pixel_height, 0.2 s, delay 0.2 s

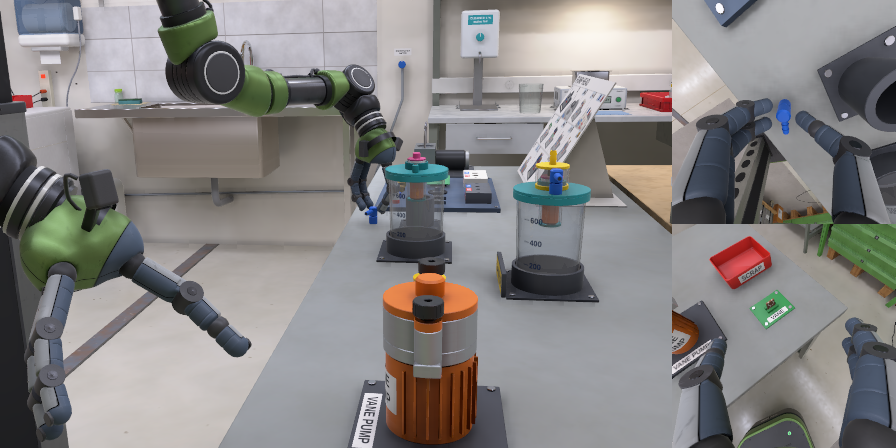R -139 222 458, 53 68 -51, -69 0 -72, 126, tips 0 -75 146, 12 74 147, -12 74 147. L 69 311 1377, -4 100 4, 71 6 -70, 25, tips 0 22 145, 12 -21 146, -12 -21 146. Base. Camera 351, -1 25 97, 100 2 0

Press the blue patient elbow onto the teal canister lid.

R149370129500500500500 L372206034500500500496t500496501i500504501m500504501 B500500500
